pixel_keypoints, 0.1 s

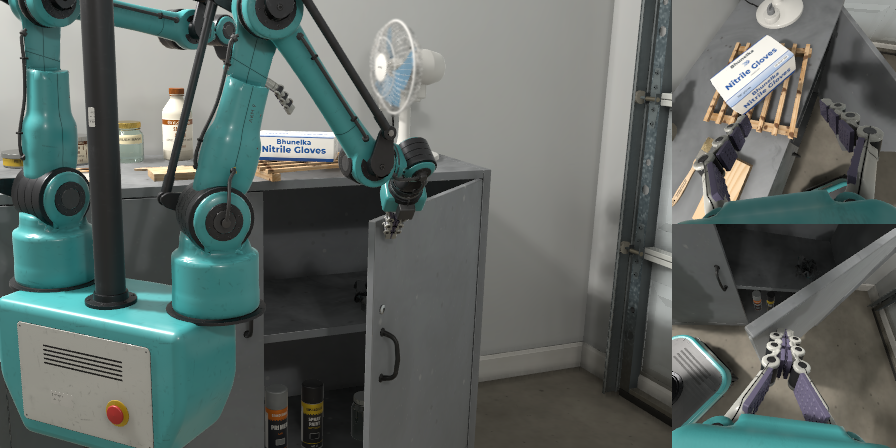R 117 14 1710, -12 53 84, 99 -2 15, 0. L -154 -283 1946, 42 56 71, 79 16 -59, 99. Camera 777, 2 -97 -23

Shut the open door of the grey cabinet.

R536457522521502520533502521 L412274500455328500418322500
